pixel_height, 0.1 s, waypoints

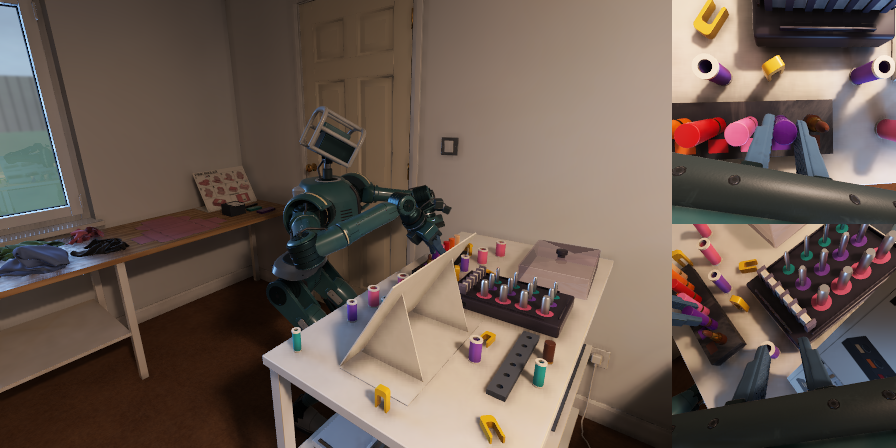R 298 419 1056, 59 77 24, 37 1 -93, 33. L 351 503 1266, 22 93 -30, -82 1 -58, 23. Base. Camera 603, -1 30 96, 100 3 0

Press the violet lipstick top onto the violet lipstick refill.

R437249183500501500500 L435249099499500500490 B500500500
